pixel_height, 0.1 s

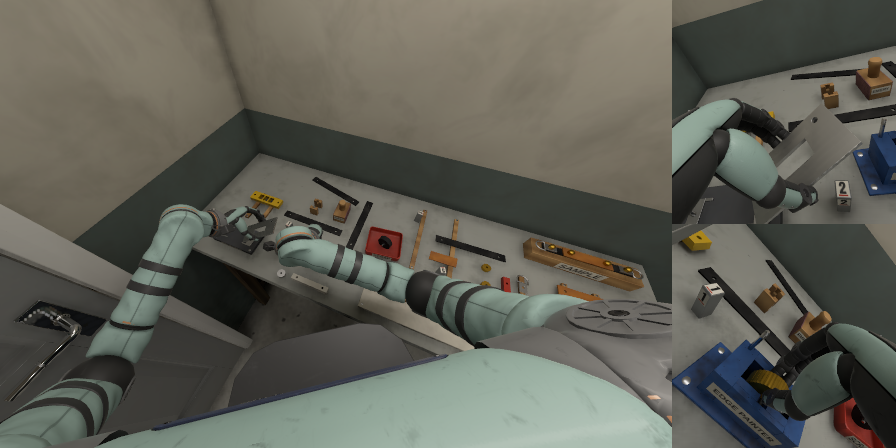R -65 580 337, -3 100 5, 34 -4 94, 11, tips 12 27 104, 17 50 105, 3 51 105. L -217 532 361, 50 87 -2, -4 0 -100, 51, tips 12 -7 104, 17 -71 105, 3 -71 105. Base. Head -12 53. Camera 644, 0 81 58, 100 -1 0

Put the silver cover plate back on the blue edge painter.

R312244063500500500501t500499500i499501500m500501500 L258228112500500500485t502481498i500512499m500508499 B500500500
